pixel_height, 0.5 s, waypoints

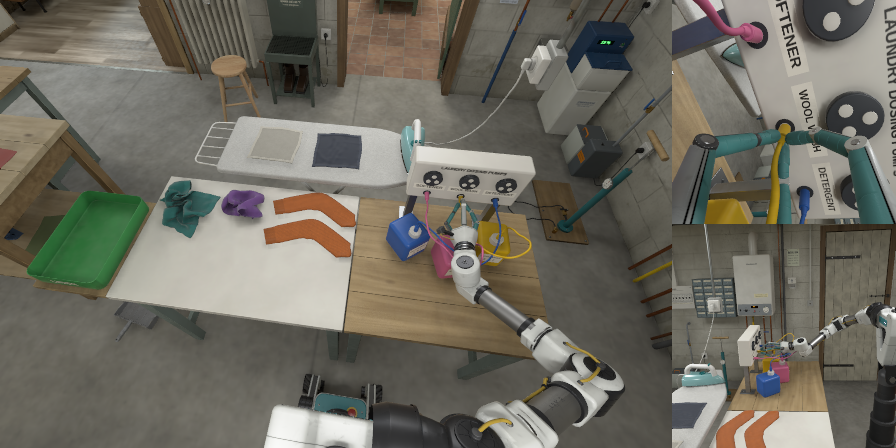R 439 911 661, 23 19 95, 72 -69 -3, 5, tips 0 -11 199, 6 5 196, -7 3 198. Base. Camera 1151, 0 84 54, 100 1 0

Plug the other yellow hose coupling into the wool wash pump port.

R461199242501500500495t500507498i497497500m508496498
